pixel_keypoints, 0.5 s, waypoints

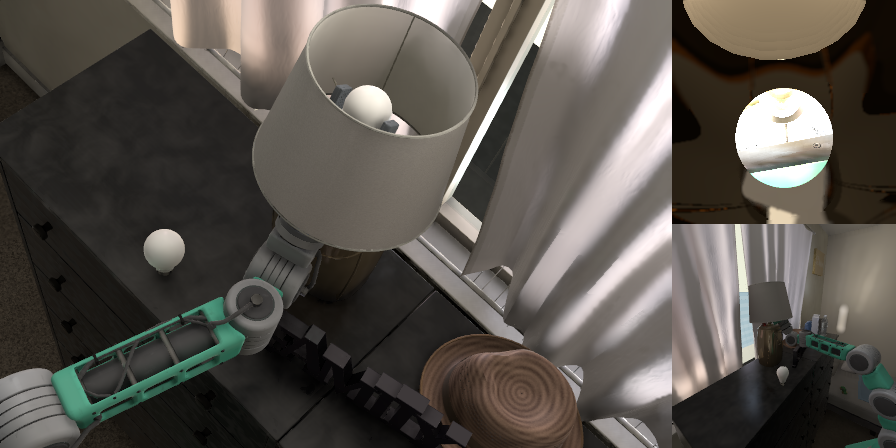R 34 -134 1083, 43 -77 -47, -72 -61 34, 66. Camera 1271, 16 -48 -87

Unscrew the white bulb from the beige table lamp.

R471433505539365498510300503
